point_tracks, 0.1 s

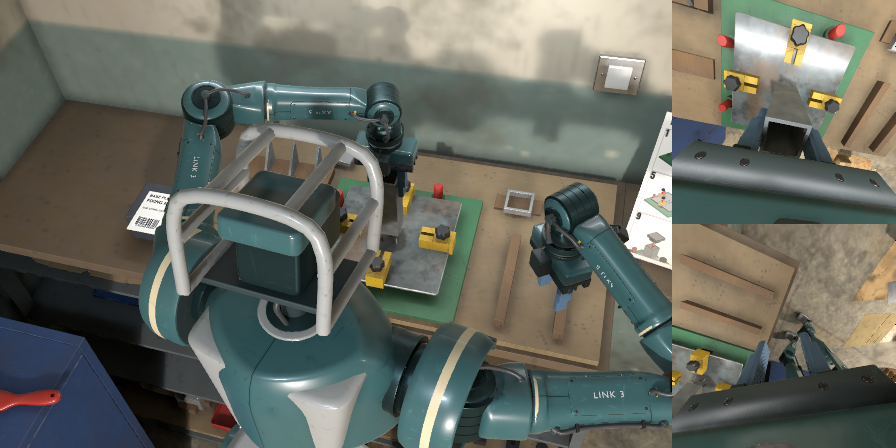R 361 112 1260, 9 65 76, 29 71 -64, 44. L 101 -71 1472, 9 66 75, 95 16 -26, 45. Base. Camera 1280, -9 -65 -76
0: (561.6, 245.0, 1.170)
1: (542.5, 275.7, 1.281)
2: (560.9, 305.1, 1.240)
10: (384.3, 141.0, 1.382)
11: (403.2, 189.0, 1.463)
12: (370.8, 184.0, 1.480)
base: (0.000, 0.000, 0.000)

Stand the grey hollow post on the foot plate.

0: (561.6, 245.2, 1.169)
1: (542.5, 275.9, 1.280)
2: (560.9, 305.3, 1.239)
10: (384.4, 142.2, 1.384)
11: (400.7, 189.6, 1.467)
12: (373.3, 185.3, 1.481)
